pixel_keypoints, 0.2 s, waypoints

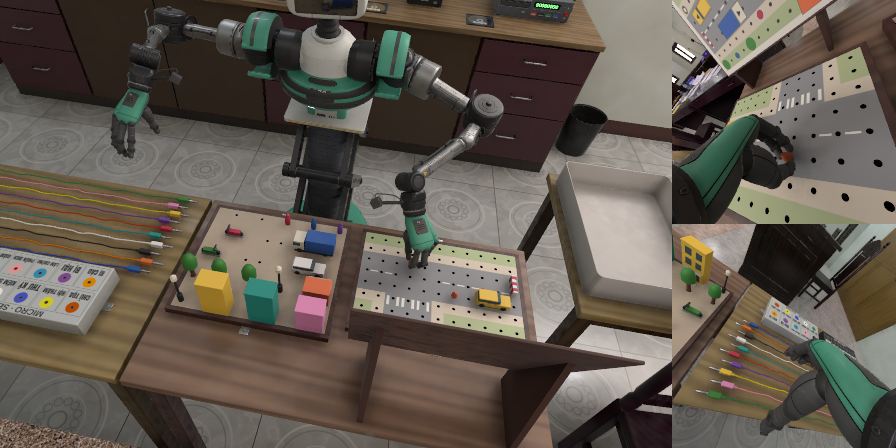R -530 -227 1218, -6 69 72, -37 66 -65, 96, tips 15 -12 123, 21 106 124, 4 106 125, -13 107 122, -28 104 102. L 208 99 1217, -2 68 74, -34 -70 63, 11, tips 16 -34 124, 24 -61 126, 4 -58 125, -10 -43 56, -22 -41 51. Base. Camera 1790, 5 -68 -73

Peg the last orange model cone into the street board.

R296318500t500500500i500500500r500500500l500500500 L581507496571542499579560492t499507500i500492499m501491500r500501504l500501503
